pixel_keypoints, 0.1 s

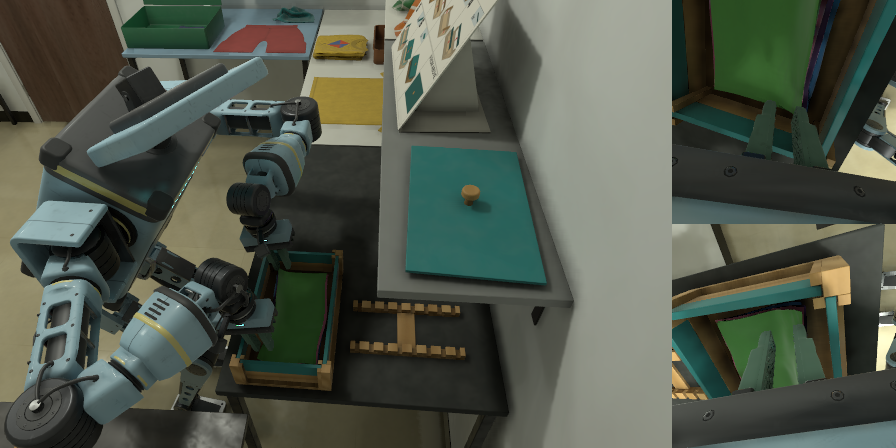R -151 247 946, 24 71 66, -97 11 24, 20. L -130 95 1102, 25 71 66, -96 12 24, 18. Base. Camera 910, -3 -72 -70

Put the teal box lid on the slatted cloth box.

R408617482438668485417670485 L431496485437550488456548487 B500500500
